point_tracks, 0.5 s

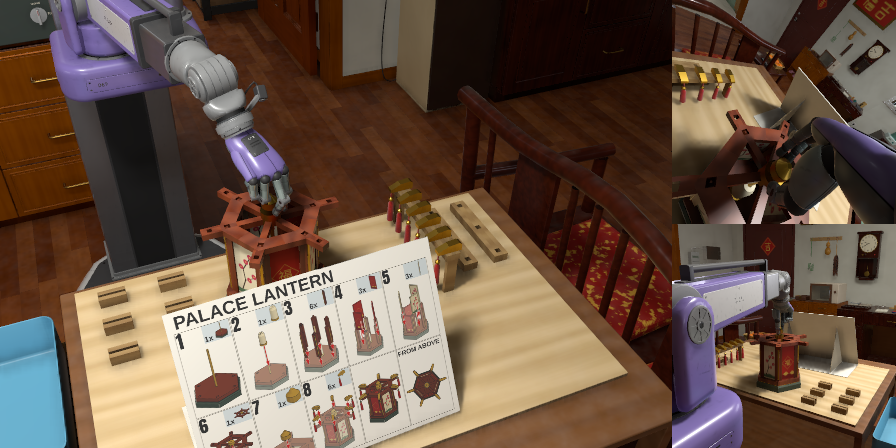R -115 -41 1255, -1 77 64, 71 45 -54, 34, tips 14 23 122, 24 72 123, 6 72 123, -8 31 77, -18 32 69. Base. Camera 1803, -1 -77 -64
0: (265.7, 142.1, 1.179)
1: (259.6, 193.0, 1.270)
2: (279.9, 206.4, 1.240)
3: (0.014, 0.023, 0.122)
4: (0.024, 0.072, 0.123)
5: (0.006, 0.072, 0.123)
6: (-0.008, 0.031, 0.077)
7: (-0.018, 0.032, 0.069)
base: (0.000, 0.000, 0.000)

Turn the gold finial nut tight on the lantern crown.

0: (264.4, 141.9, 1.178)
1: (253.8, 201.0, 1.251)
2: (284.6, 197.6, 1.258)
3: (0.014, 0.022, 0.122)
4: (0.024, 0.071, 0.123)
6: (-0.008, 0.031, 0.078)
7: (-0.018, 0.033, 0.070)
